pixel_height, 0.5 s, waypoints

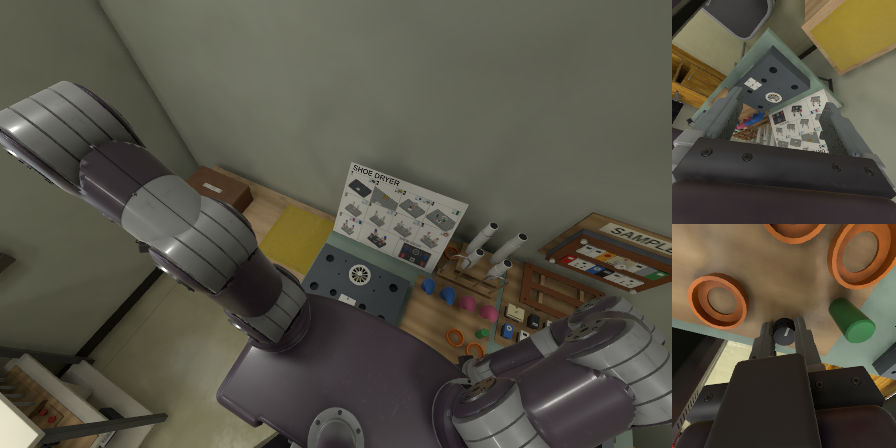R 371 944 37, 0 100 0, 100 0 4, 27. L -296 614 309, 44 90 6, -14 1 99, 94. Base. Camera 967, 0 85 53, 100 0 0

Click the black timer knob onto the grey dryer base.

R447366060501492500490 L219247353
